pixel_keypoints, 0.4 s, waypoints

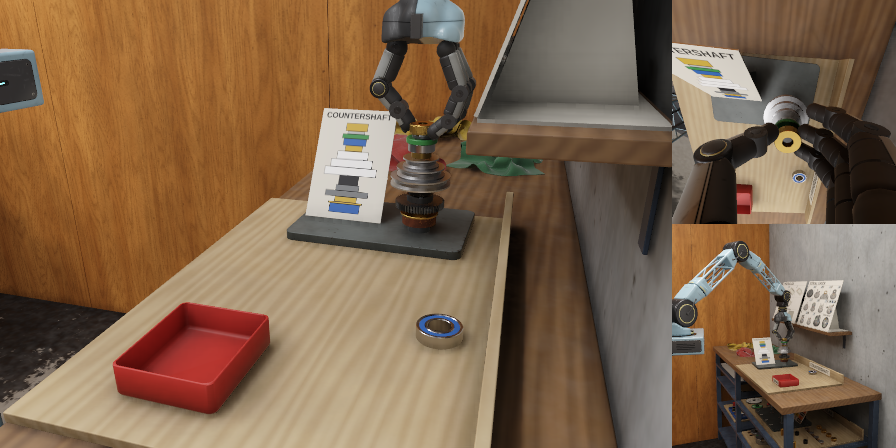R 125 -154 870, 2 93 37, 96 8 -27, 25, tips 0 -19 171, 30 37 178, 0 29 177, -30 25 176. Camera 373, -2 -93 -37

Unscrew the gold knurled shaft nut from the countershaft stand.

R587215495558340502611344491t500478500i500500500m500514500r500516499
